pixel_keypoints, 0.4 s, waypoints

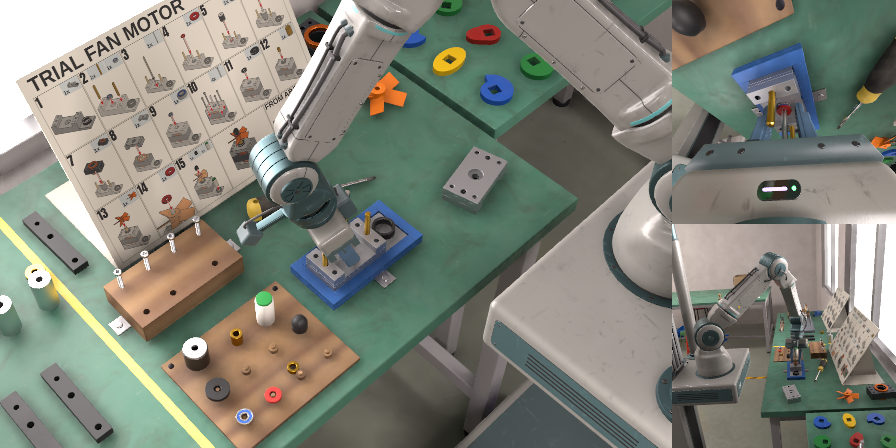R 10 32 1341, 32 44 84, -47 -69 55, 30. Base. Camera 1117, 0 -62 -78

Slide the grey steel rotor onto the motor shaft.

R477459487515539488498501488 B500500500
